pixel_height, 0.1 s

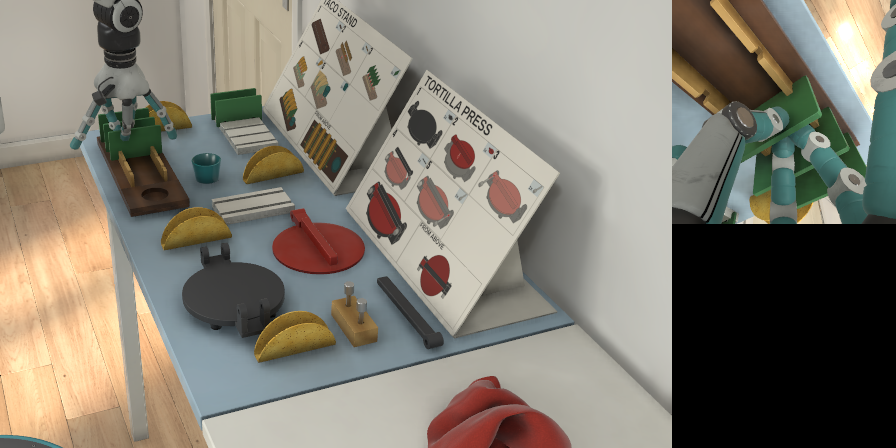R -396 839 1729, -5 100 3, -38 -5 92, 2, tips 0 -8 146, 100 -33 140, 5 7 148, -7 8 148, -89 -29 146. Base. Camera 921, 1 51 86, 100 -3 0

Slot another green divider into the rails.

R123133077500500500503t499519487i500500500m487481484r511488490l500499499 B500500500
